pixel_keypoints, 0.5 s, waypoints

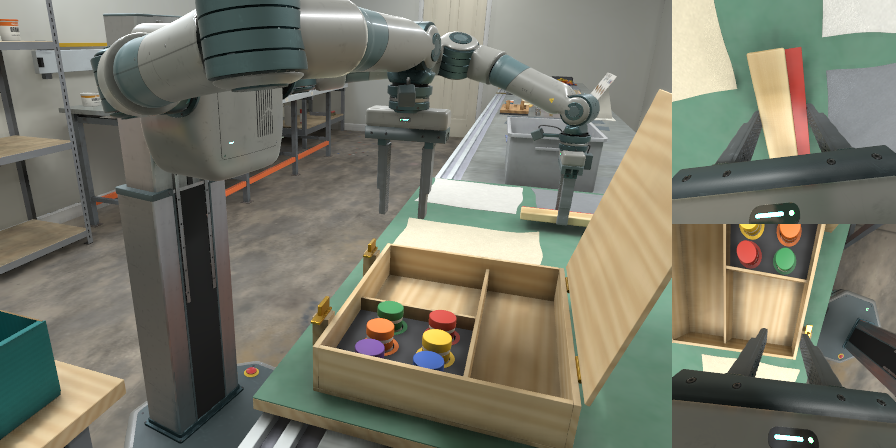R 113 -27 856, -1 94 34, -94 -12 31, 55. L 564 -23 1263, -1 94 34, 34 -32 89, 72. Base. Camera 447, 1 -94 -35

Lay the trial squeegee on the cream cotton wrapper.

R569370500587479500544471500 L715387466713455460702466474 B500500500
